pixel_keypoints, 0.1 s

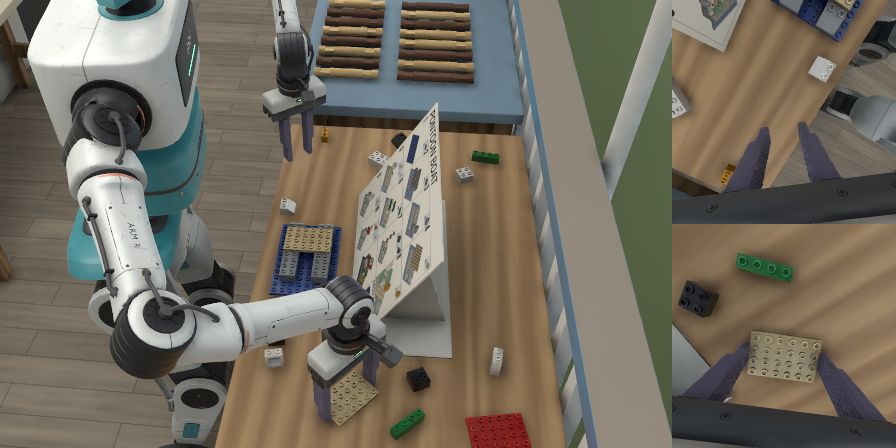R 20 295 1192, 1 70 71, -74 49 -47, 95. L -86 -165 1551, 1 70 71, -85 39 -37, 39. Base. Camera 1067, -1 -70 -71

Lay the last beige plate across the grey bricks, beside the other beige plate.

R510691496532724495488778498 L463323502454396501479381503 B500500500
